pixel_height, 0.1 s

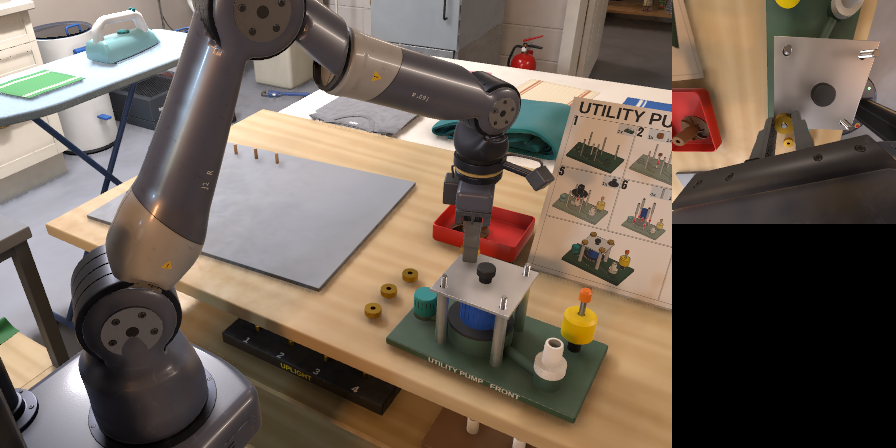R 180 519 756, 0 100 0, -27 0 -96, 24. Base. Camera 651, -2 53 85, 100 4 0

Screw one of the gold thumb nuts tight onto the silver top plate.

R470247132500560500476 B500500500
